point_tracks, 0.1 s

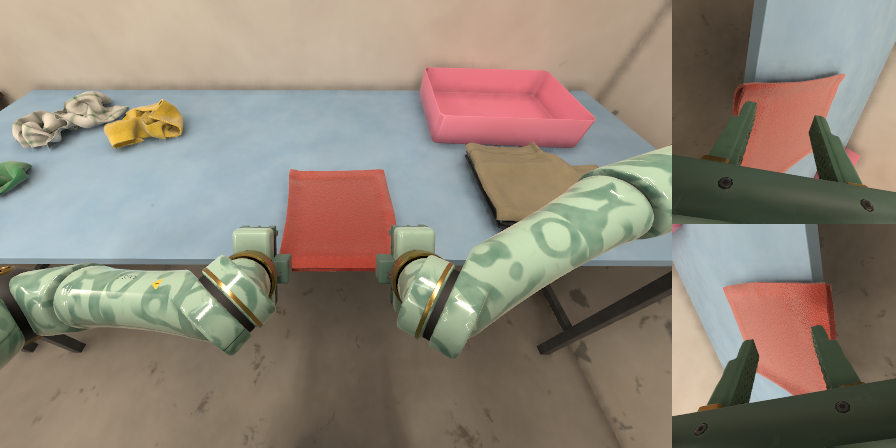R 100 45 467, 0 -15 99, 1 99 15, 50. L -109 47 472, -3 -14 99, 1 -99 -14, 50. Base. Head 0 50. Camera 486, 0 -64 -77
0: (415.0, 273.1, 0.348)
1: (395.4, 229.1, 0.462)
2: (394.6, 270.1, 0.472)
10: (251.1, 273.2, 0.353)
11: (269.8, 230.0, 0.467)
12: (270.9, 270.6, 0.477)
base: (0.000, 0.000, 0.000)
head: (-0.002, 0.872)

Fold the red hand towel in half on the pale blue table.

0: (415.1, 277.6, 0.351)
1: (395.7, 231.7, 0.464)
2: (394.8, 272.2, 0.475)
10: (253.4, 277.0, 0.357)
11: (271.3, 232.1, 0.470)
12: (272.5, 272.2, 0.481)
